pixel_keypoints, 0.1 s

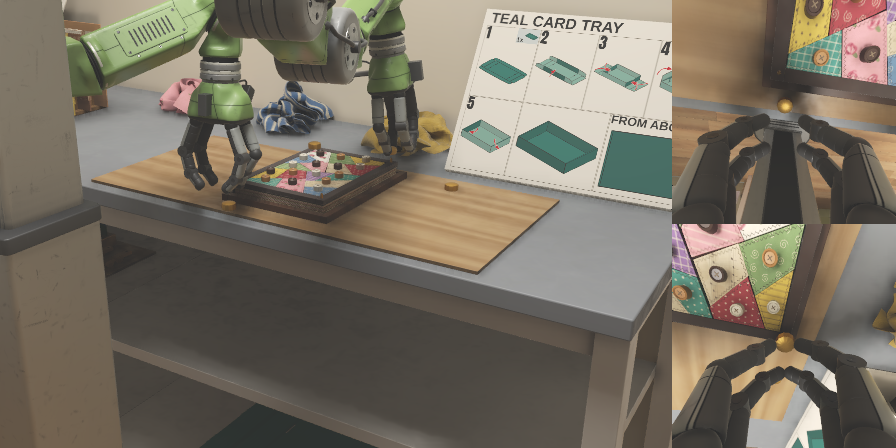R 106 -134 1453, 15 94 32, 31 -35 88, 18, tips 18 -15 147, 18 19 146, -18 7 146, -18 -6 146. L -175 -66 1312, -4 96 27, 91 15 -40, 30, tips 18 23 146, 18 -23 147, -18 -23 146, -18 24 146. Base. Camera 476, 0 -93 -37

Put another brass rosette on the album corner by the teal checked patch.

R554275499561385504565378495t500503499i500496499m500498499r500502499 L385319502397440503372434501t500500500i500500500m500500500r500500500 B500500500
